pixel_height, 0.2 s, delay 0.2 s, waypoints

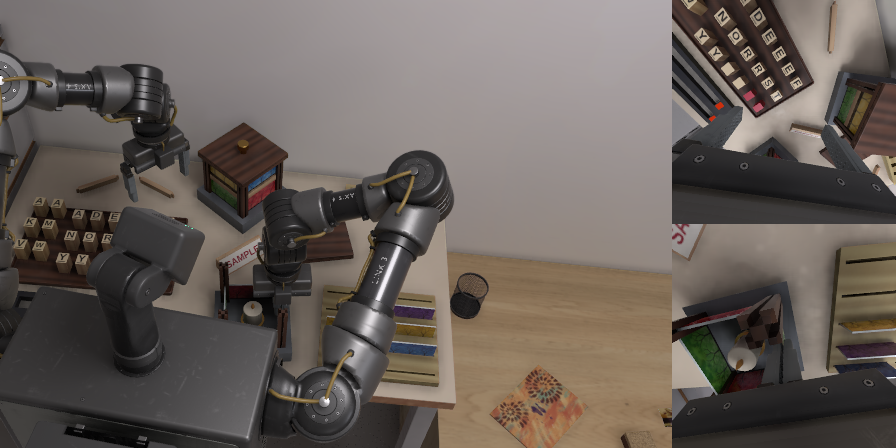R 2 1204 804, 0 100 0, 100 0 9, 2. L -259 1066 1002, 0 100 0, 74 0 68, 110. Base. Camera 1266, 7 76 65, 100 -10 0

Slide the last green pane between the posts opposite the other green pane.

R280307062500501500518 L158181201 B500500500
